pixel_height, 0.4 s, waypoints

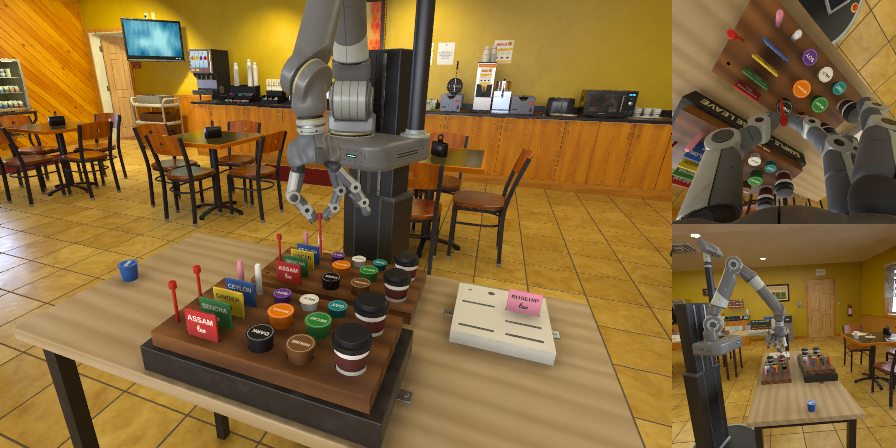R -34 284 818, 8 100 2, 96 -9 27, 8, tips 0 -18 176, 30 102 173, 0 14 178, -30 100 173. Base. Camera 478, 0 36 93, 100 -1 0

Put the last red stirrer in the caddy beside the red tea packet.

R275212184501500501492t500504498i500500500m500493497r500500500 B500500500
